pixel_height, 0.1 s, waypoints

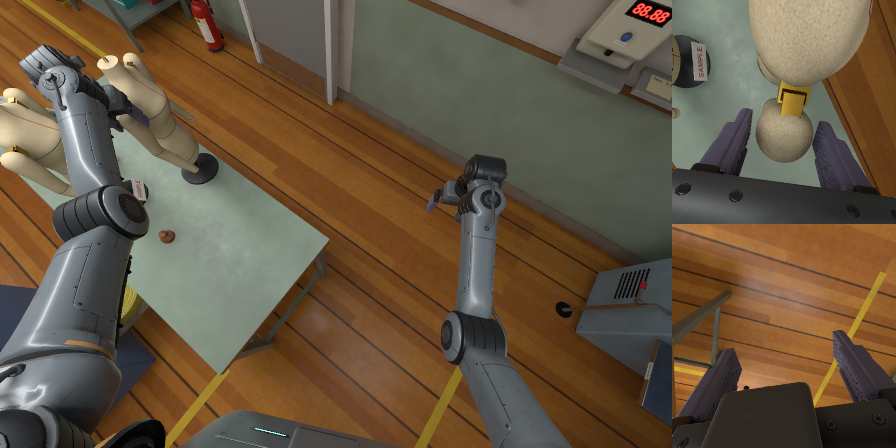R 337 711 323, 0 100 0, 98 0 -19, 94. L -572 570 524, -4 97 26, 97 -2 25, 61. Base. Camera 980, 0 93 36, 100 0 0

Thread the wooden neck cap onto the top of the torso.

R446209269 L129120416500500500509 B500500500
